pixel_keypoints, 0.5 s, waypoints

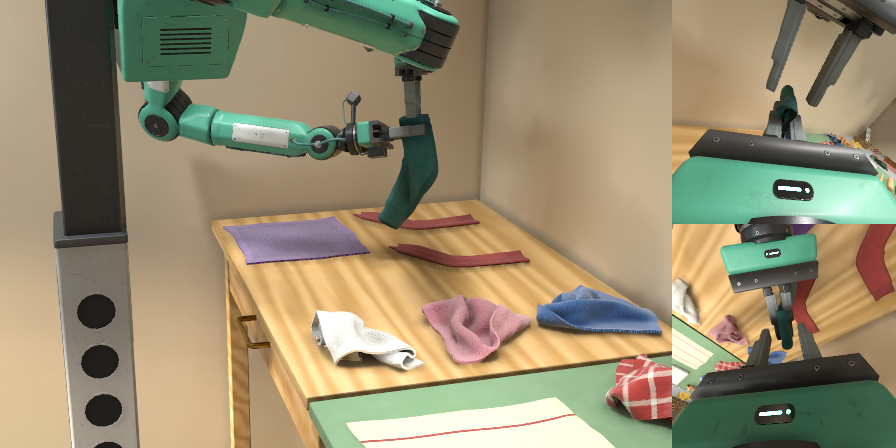R 160 -233 2035, 5 99 14, 28 -15 95, 40. L 174 -193 2035, 95 -9 -31, -31 -6 -95, 7. Base. Camera 846, 0 -95 -30

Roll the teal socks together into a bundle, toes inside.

R586227493585317488592315497 L527370500581358501584361499 B500500500
